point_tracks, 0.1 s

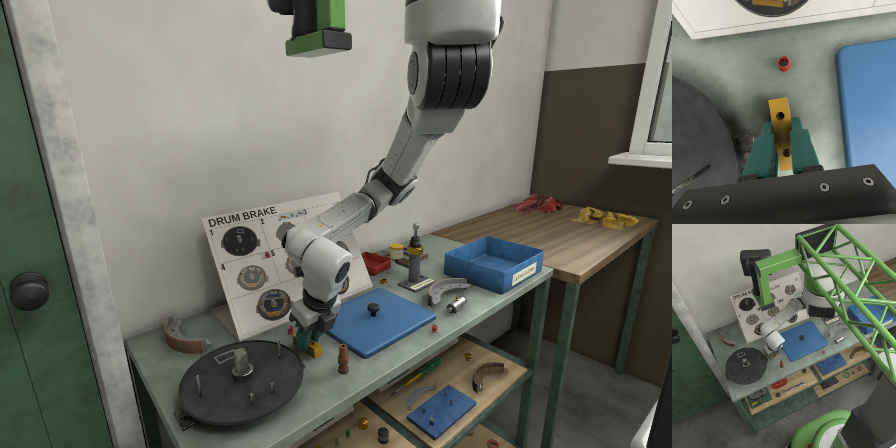R -63 258 845, -22 82 52, 73 -22 64, 20. Base. Camera 1313, -3 -96 -29
0: (316.6, 301.3, 0.783)
1: (299.0, 344.3, 0.833)
2: (313.1, 336.9, 0.858)
base: (0.000, 0.000, 0.000)

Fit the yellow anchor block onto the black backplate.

0: (316.3, 293.4, 0.776)
1: (302.0, 335.5, 0.832)
2: (309.1, 331.8, 0.845)
